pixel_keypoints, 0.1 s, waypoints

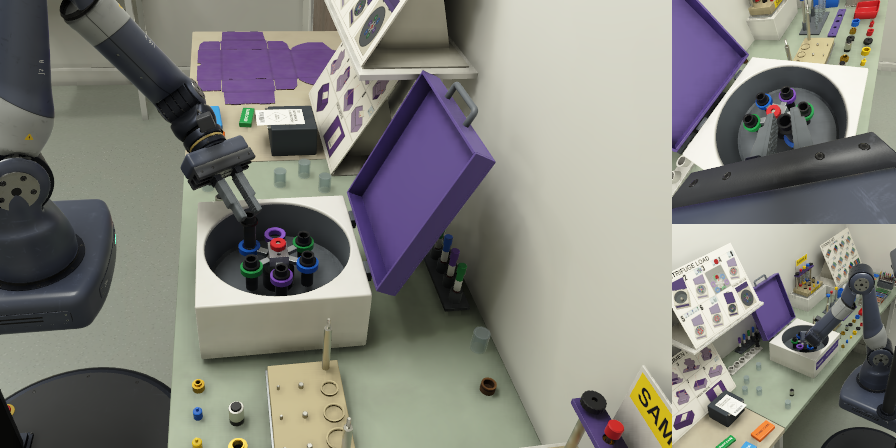R -147 -23 1024, 53 84 -13, -73 38 -56, 20. Base. Camera 792, 6 -79 -61

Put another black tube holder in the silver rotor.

R376393502420477501403488505 B500500500
